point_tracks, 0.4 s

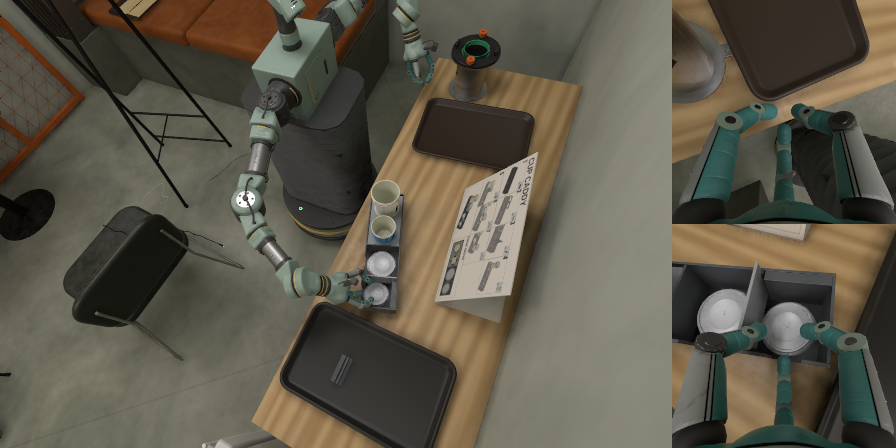R 92 208 1107, 81 20 55, -27 96 4, 44, tips 0 -30 146, 26 15 147, -26 15 146. L 330 -543 1364, 37 77 52, -33 63 -70, 20, tips 0 18 147, 15 -9 147, -15 -9 146. Base. Camera 1130, -15 -44 -89
0: (333.1, 286.4, 1.042)
1: (367.6, 280.6, 1.106)
2: (362.0, 300.3, 1.109)
3: (0.000, -0.030, 0.146)
4: (0.026, 0.015, 0.147)
5: (-0.026, 0.015, 0.146)
10: (413.8, 47.8, 1.301)
11: (420.9, 82.0, 1.350)
12: (422.6, 78.3, 1.377)
13: (0.000, 0.018, 0.147)
14: (0.015, -0.009, 0.147)
15: (-0.015, -0.009, 0.146)
base: (0.000, 0.000, 0.000)

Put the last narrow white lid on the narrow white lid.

0: (333.9, 287.3, 1.040)
1: (368.5, 281.4, 1.104)
2: (362.8, 301.2, 1.107)
13: (0.000, 0.019, 0.146)
